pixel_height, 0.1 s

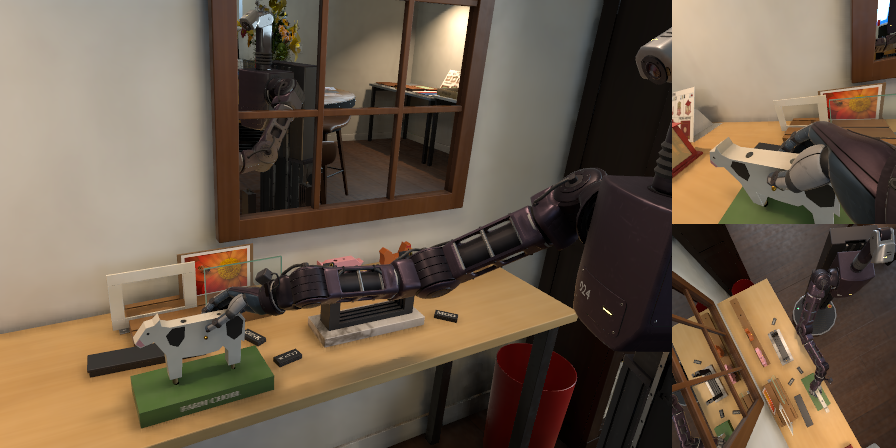R -203 531 809, -71 58 -40, -50 -1 87, 18, tips 15 29 106, 19 60 105, 3 60 105, -10 77 102, -23 78 91. Base. Camera 684, 2 37 93, 100 -6 0

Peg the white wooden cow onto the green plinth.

R210325148500500500486t501526490i499487496m501489496r500500500l500500500 B500500500
